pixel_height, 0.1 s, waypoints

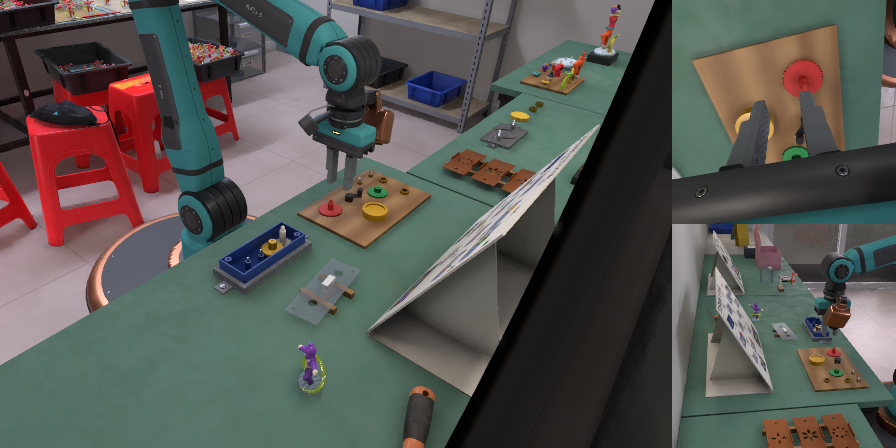R 38 478 839, -1 100 -1, -79 0 61, 28. Camera 570, 4 57 82, 100 -6 0

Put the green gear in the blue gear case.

R373164086501500499500
